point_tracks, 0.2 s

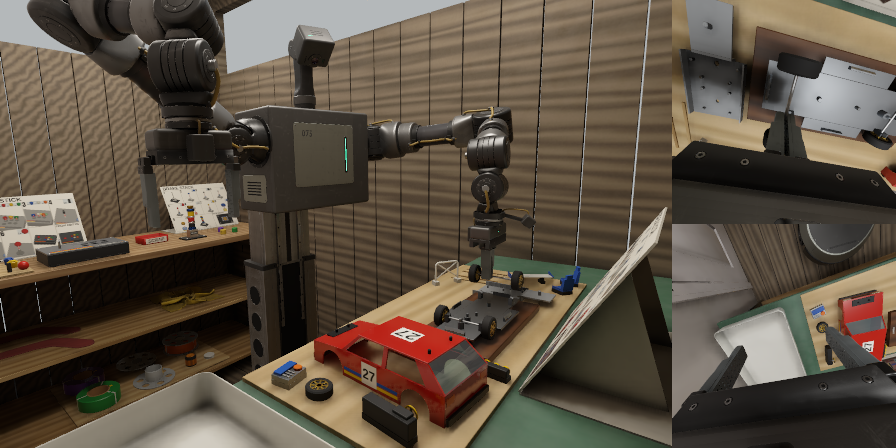R -208 -15 580, 3 99 16, 74 -13 66, 110. L 364 120 938, 3 99 16, -66 14 -74, 3. Base. Camera 1215, -3 -99 -16
0: (188.4, 130.3, 0.562)
1: (149.6, 218.0, 0.537)
2: (235.1, 208.3, 0.624)
10: (487.7, 223.6, 0.919)
11: (484.3, 273.8, 0.930)
12: (487.8, 271.7, 0.947)
base: (0.000, 0.000, 0.000)

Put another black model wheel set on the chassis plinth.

0: (188.5, 130.1, 0.562)
1: (149.8, 217.6, 0.538)
2: (235.2, 208.0, 0.624)
10: (487.9, 226.2, 0.909)
11: (484.8, 276.9, 0.920)
12: (487.9, 274.9, 0.935)
